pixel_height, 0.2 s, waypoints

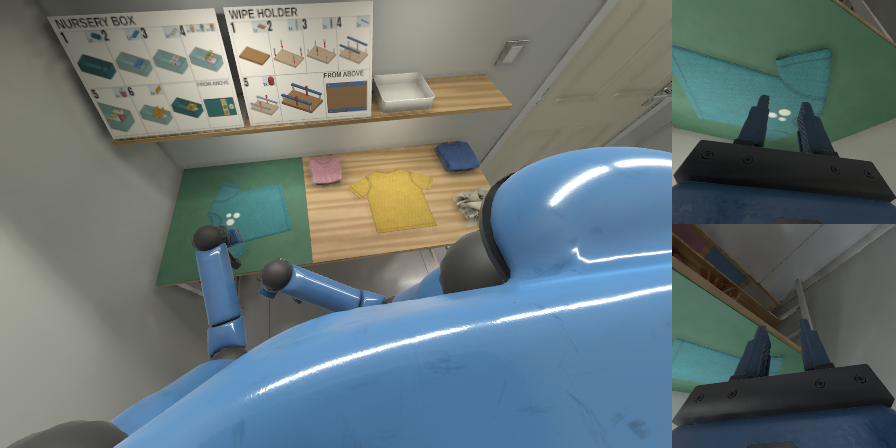R -213 750 192, -31 94 12, -36 0 -93, 37. L -372 740 349, -17 90 39, -91 1 -41, 37. Base. Camera 856, 0 87 50, 100 0 0

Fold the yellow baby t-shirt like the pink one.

R271284106500500500500 L233240116500500501500 B507472489
